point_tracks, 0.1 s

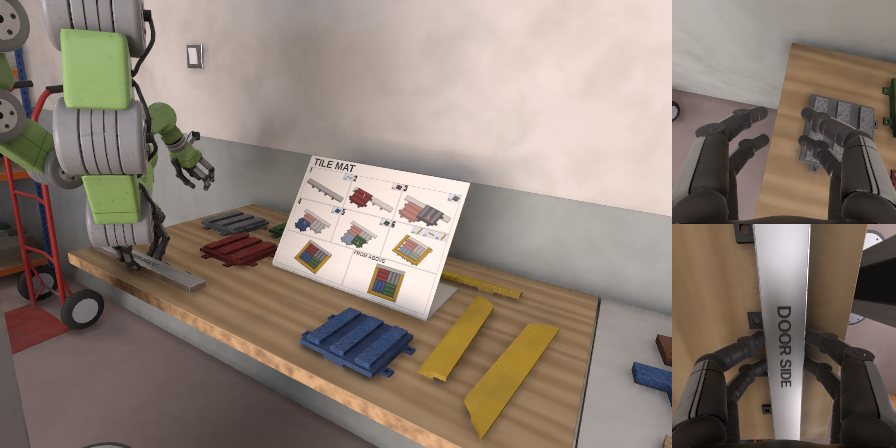R -465 85 1041, -6 95 31, -56 22 -80, 39, tips 18 -26 147, 18 29 147, -18 29 147, -18 -26 146. L -428 -135 1372, 21 62 76, 91 15 -38, 36, tips 19 26 147, 18 -26 146, -18 -25 146, -18 26 146. Base. Camera 1227, 6 -95 -31
0: (138.7, 210.5, 1.005)
1: (153.6, 254.7, 1.065)
2: (131.2, 261.8, 1.018)
3: (0.018, -0.026, 0.147)
4: (0.018, 0.029, 0.147)
5: (-0.018, 0.029, 0.147)
6: (-0.018, -0.026, 0.146)
10: (182.4, 152.7, 1.281)
11: (207.6, 181.7, 1.361)
12: (193.6, 179.7, 1.383)
13: (0.019, 0.026, 0.147)
14: (0.018, -0.026, 0.146)
15: (-0.018, -0.025, 0.146)
16: (-0.018, 0.026, 0.146)
base: (0.000, 0.000, 0.000)

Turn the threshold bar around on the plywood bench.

0: (138.6, 210.6, 1.005)
1: (154.2, 254.6, 1.066)
2: (130.2, 262.1, 1.016)
3: (0.018, -0.029, 0.147)
4: (0.018, 0.032, 0.147)
5: (-0.018, 0.032, 0.147)
6: (-0.018, -0.029, 0.147)
10: (182.5, 152.8, 1.281)
11: (207.7, 181.7, 1.361)
12: (193.6, 179.8, 1.383)
13: (0.018, 0.025, 0.147)
15: (-0.018, -0.026, 0.146)
